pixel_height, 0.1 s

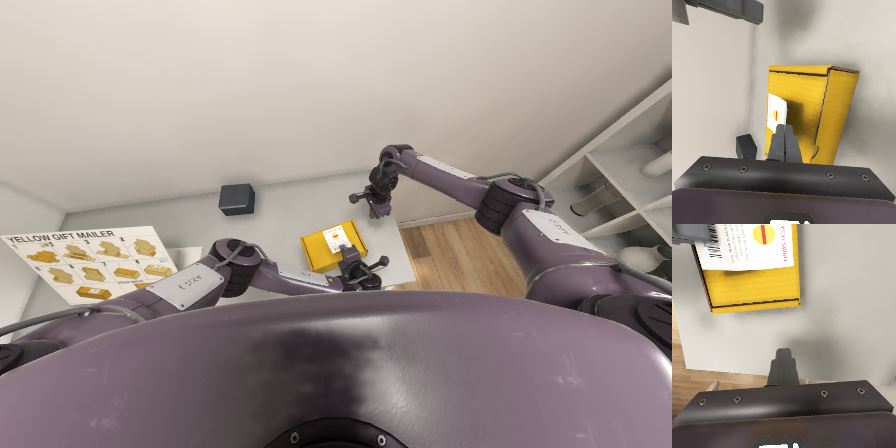R 136 726 416, 0 100 0, -36 0 93, 0. L 24 739 287, -31 57 76, 21 82 -53, 0. Base. Camera 841, 0 89 46, 100 0 0

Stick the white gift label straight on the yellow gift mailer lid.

R372214115500500500500 L342249091500500500501 B500500500
